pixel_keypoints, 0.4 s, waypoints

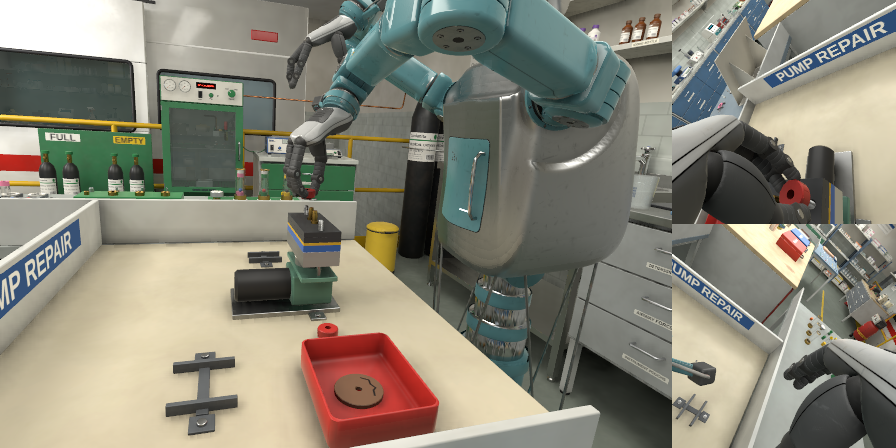R -31 -292 823, -6 97 24, -99 -3 -13, 96, tips 15 -12 123, 21 106 124, 4 106 125. L -49 -60 668, -7 97 24, 58 -16 80, 20, tips 15 -29 124, 24 -63 125, 7 -64 125. Base. Camera 284, 6 -97 -24

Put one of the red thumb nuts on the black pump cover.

R488196500 L473341497474449488465451505t501487497i499507498m500507497 B500500500
